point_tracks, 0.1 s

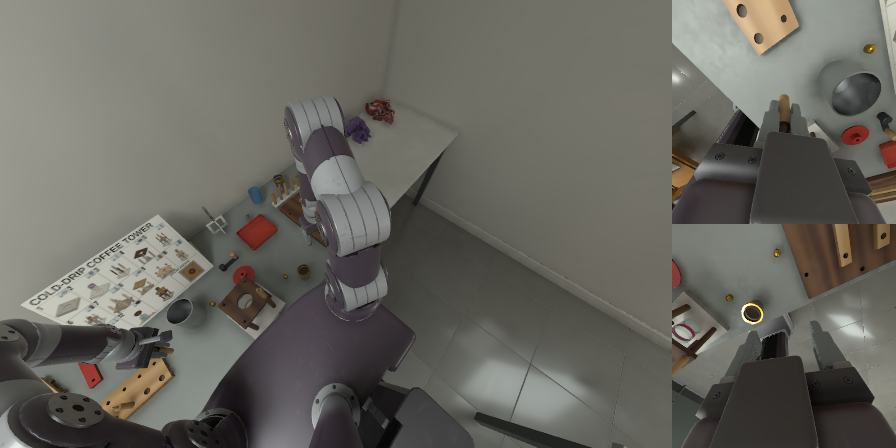R -66 39 826, -1 53 85, 83 -47 30, 70. L -523 379 691, -2 54 84, -8 -84 53, 17. Base. Head -48 58. Camera 962, 0 -53 -85
0: (314.4, 214.9, 0.725)
1: (305.7, 239.9, 0.813)
2: (327.2, 227.8, 0.840)
10: (131.2, 346.1, 0.589)
11: (162.4, 342.6, 0.700)
12: (158.5, 356.5, 0.681)
base: (0.000, 0.000, 0.000)
head: (-0.832, 1.012)

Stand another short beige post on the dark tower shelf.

0: (314.4, 214.9, 0.725)
1: (305.7, 239.8, 0.813)
2: (327.3, 227.7, 0.840)
10: (145.4, 328.6, 0.591)
11: (173.9, 330.7, 0.698)
12: (172.0, 338.0, 0.687)
